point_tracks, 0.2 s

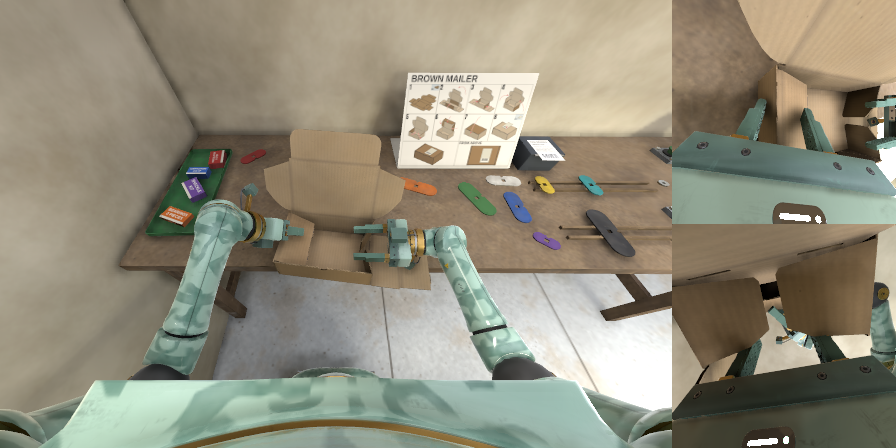R 57 47 565, -99 1 13, -6 83 -56, 67. L -122 19 608, 47 9 88, 88 6 -48, 50. Base. Head 0 54. Camera 567, 0 -58 -81
0: (406.6, 241.5, 0.550)
1: (357.5, 227.3, 0.589)
2: (357.4, 257.3, 0.541)
10: (255.4, 226.4, 0.502)
11: (300.3, 230.9, 0.591)
12: (280.2, 229.0, 0.624)
base: (0.000, 0.000, 0.000)
head: (0.000, 0.951)

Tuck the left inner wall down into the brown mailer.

0: (406.1, 243.6, 0.555)
1: (357.4, 229.4, 0.595)
2: (357.4, 260.0, 0.546)
10: (266.1, 232.3, 0.513)
11: (301.7, 235.6, 0.616)
12: (282.5, 233.5, 0.636)
head: (0.002, 0.951)
